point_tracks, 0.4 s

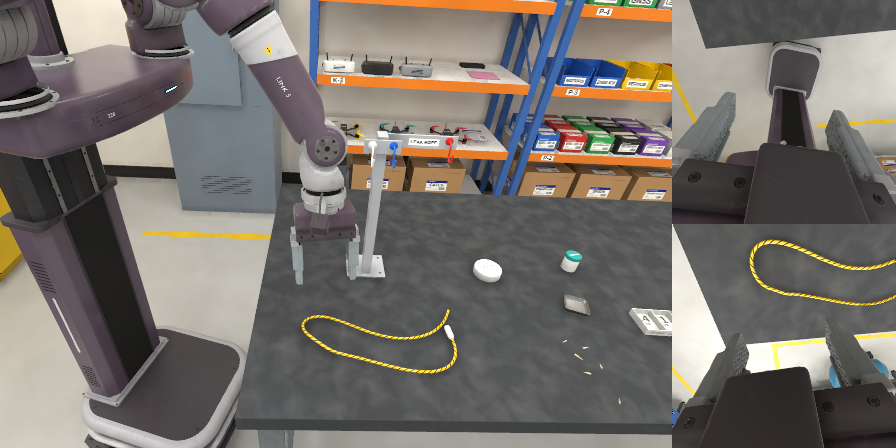R -18 83 681, 1 91 42, 99 -7 13, 80. L -143 -350 749, -6 82 57, -26 54 -80, 94. Base. Camera 626, 5 -82 -57
0: (323.1, 206.5, 0.630)
1: (295.4, 273.7, 0.674)
2: (353.3, 268.6, 0.687)
10: (255.9, -38.2, 0.681)
11: (246.3, 42.9, 0.703)
12: (271.2, 33.1, 0.795)
base: (0.000, 0.000, 0.000)

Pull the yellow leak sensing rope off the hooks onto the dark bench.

done
